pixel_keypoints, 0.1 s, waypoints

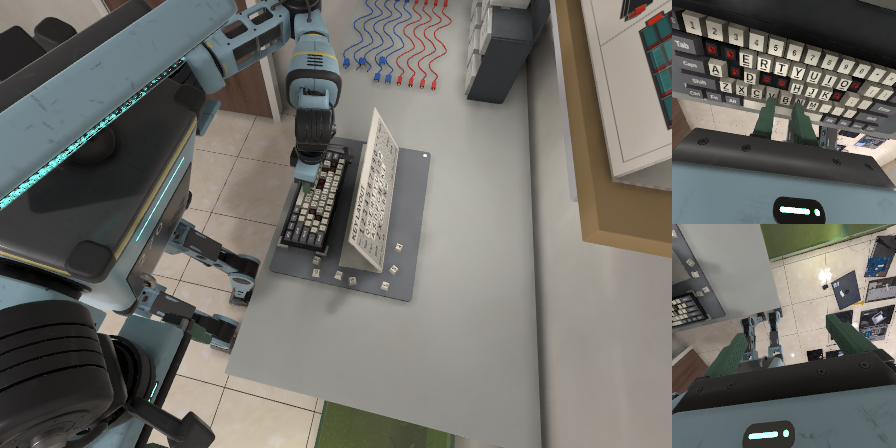R -181 192 394, 2 47 88, -24 86 -46, 110. L -70 -104 874, -12 45 89, -22 86 -46, 24. Base. Camera 770, -1 -47 -88

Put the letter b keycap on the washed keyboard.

R283737498366662499316843498 L474396500470448503474430499 B500500500
